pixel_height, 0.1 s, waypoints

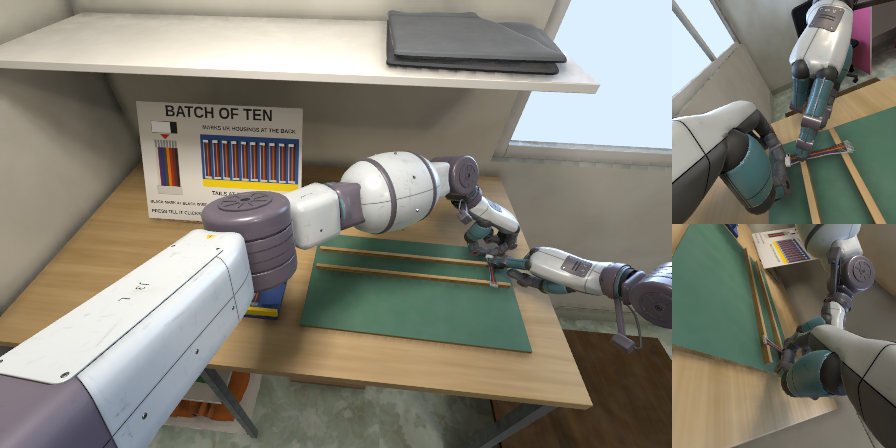R 436 613 429, 6 89 45, -76 -25 60, 0, tips 45 96 117, 40 135 150, 8 50 80. L 371 624 503, 6 99 -13, -100 6 -5, 0, tips 23 -50 132, 28 -65 135, 9 -55 80. Base. Head 0 46. Camera 631, 0 71 70, 100 0 0

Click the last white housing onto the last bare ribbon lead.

R525279003495500493500t500501500i502491504m500500500 L487256004500501499500t502495497i501505497m500500499 B500500500 E501500
